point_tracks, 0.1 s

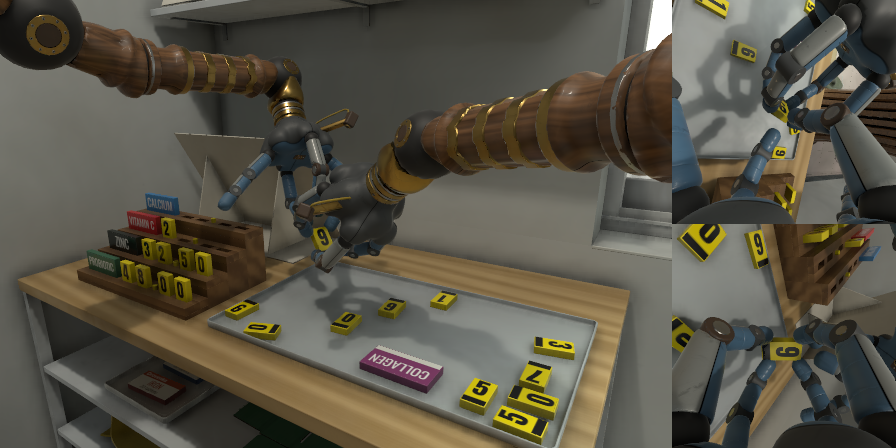R -18 24 784, -46 42 79, 29 -76 58, 43, tips 0 -32 177, 31 -1 178, -2 31 178, -31 1 178. L -42 -19 805, 23 91 -35, 45 -42 -79, 21, tips 0 20 179, 146 0 157, 0 -20 179, -146 0 157. Base. Camera 377, -2 -96 -28
0: (360.3, 205.0, 0.690)
1: (318.2, 253.0, 0.766)
2: (329.9, 223.0, 0.802)
3: (0.000, -0.032, 0.177)
4: (0.031, -0.001, 0.178)
5: (-0.002, 0.031, 0.178)
6: (-0.031, 0.001, 0.178)
10: (296.3, 151.0, 0.847)
11: (315.3, 206.4, 0.789)
12: (305.5, 216.8, 0.821)
13: (0.000, 0.020, 0.179)
14: (0.146, 0.000, 0.157)
15: (0.000, -0.020, 0.179)
16: (-0.146, 0.000, 0.157)
base: (0.000, 0.000, 0.000)

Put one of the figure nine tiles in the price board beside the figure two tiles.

0: (359.5, 204.8, 0.690)
1: (318.8, 249.0, 0.770)
2: (327.8, 226.2, 0.798)
3: (0.000, -0.028, 0.176)
4: (0.025, 0.005, 0.176)
5: (0.004, 0.026, 0.176)
6: (-0.026, -0.004, 0.176)
10: (295.2, 151.0, 0.847)
11: (314.5, 206.3, 0.790)
12: (304.9, 216.6, 0.822)
